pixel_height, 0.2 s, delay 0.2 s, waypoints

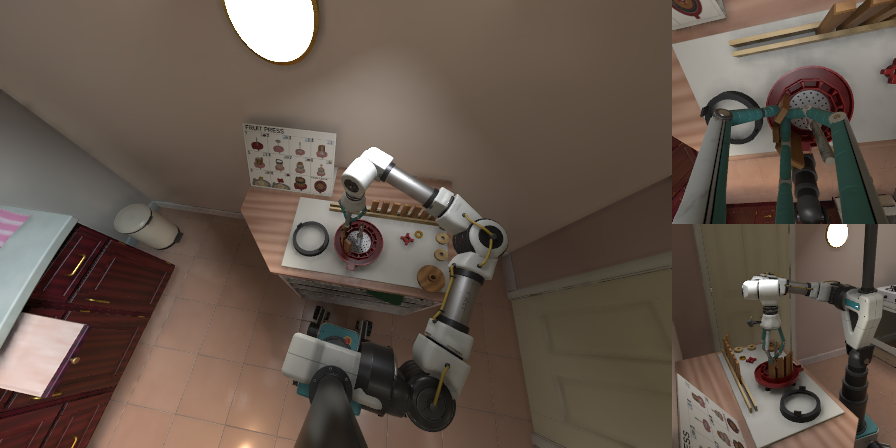R 51 789 407, -3 100 5, 66 6 -75, 6, tips 0 -14 199, 5 6 197, -4 6 197. Base. Camera 947, 0 90 44, 100 0 0

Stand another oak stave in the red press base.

R349220157500500500494t500501500i499499500m501498500 B500500500
